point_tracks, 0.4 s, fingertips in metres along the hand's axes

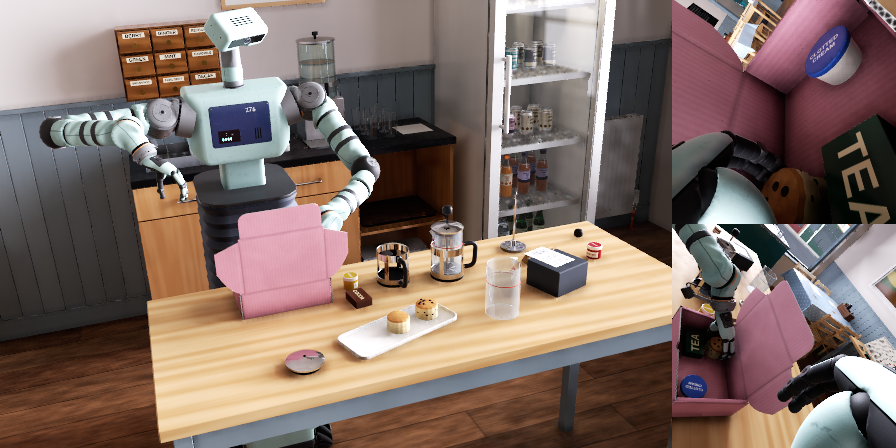R -433 -75 1794, 13 93 33, 87 5 -49, 63, tips 13 1 105, 18 77 105, 4 77 105. L -81 186 1861, 13 97 20, 70 -23 68, 63, tips 13 -1 105, 18 -77 105, 3 -77 106. Base. Camera 897, -6 -92 -38
0: (162.1, 151.0, 1.754)
1: (160.4, 194.2, 1.815)
2: (183.9, 195.2, 1.774)
3 thumb: (0.013, 0.001, 0.105)
4 index: (0.018, 0.077, 0.105)
5 middle: (0.004, 0.077, 0.105)
10: (299.4, 248.4, 1.837)
11: (316.2, 285.9, 1.889)
12: (294.4, 295.0, 1.833)
13 thumb: (0.013, -0.001, 0.105)
14 index: (0.018, -0.077, 0.105)
15 middle: (0.003, -0.077, 0.106)
base: (0.000, 0.000, 0.000)

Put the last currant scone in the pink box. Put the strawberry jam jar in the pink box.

0: (160.5, 141.2, 1.745)
1: (157.6, 184.9, 1.807)
2: (183.6, 185.8, 1.762)
3 thumb: (0.013, -0.003, 0.105)
4 index: (0.017, 0.082, 0.105)
5 middle: (0.004, 0.082, 0.105)
10: (297.2, 220.6, 1.815)
11: (313.7, 259.5, 1.867)
12: (292.0, 267.5, 1.812)
13 thumb: (0.013, -0.002, 0.105)
14 index: (0.018, -0.075, 0.105)
15 middle: (0.003, -0.075, 0.106)
